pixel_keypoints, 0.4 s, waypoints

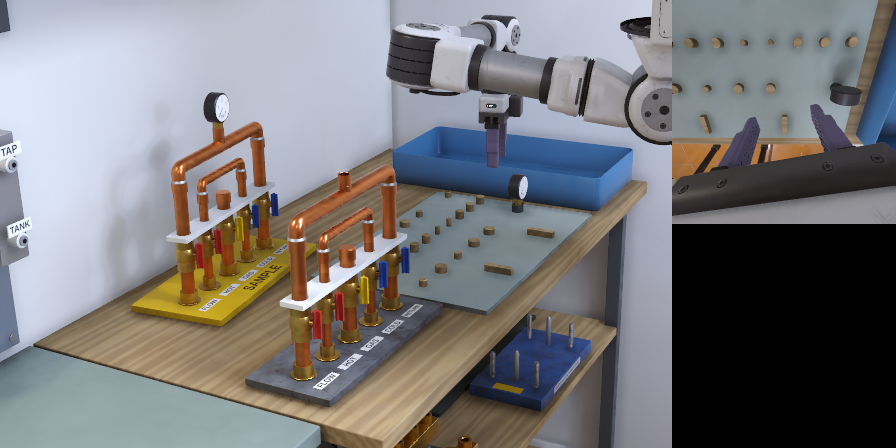R 296 -127 2062, 4 94 33, 31 -33 89, 64. Base. Camera 756, -4 -94 -34

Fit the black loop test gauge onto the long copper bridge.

R681321550672420552687402547
